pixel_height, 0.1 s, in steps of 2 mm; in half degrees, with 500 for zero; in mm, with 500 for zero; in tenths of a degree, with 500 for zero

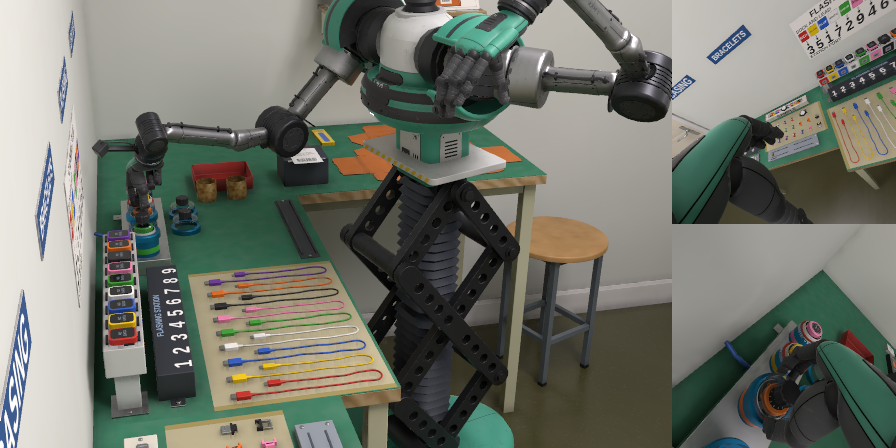R -421 729 1795, 1 100 0, -41 0 91, 51, tips 15 14 124, 24 79 126, 6 79 125, -10 42 56, -22 42 51. L 206 355 1293, 0 100 0, 88 0 48, 96, tips 15 12 123, 21 -106 124, 4 -106 125, -13 -107 122, -28 -104 102. Base. Camera 1634, 0 39 92, 100 0 0

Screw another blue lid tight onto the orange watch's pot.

R140204453500500500486t500508499i499496499m500497499r499500500l501499500 L472101640 B500500500
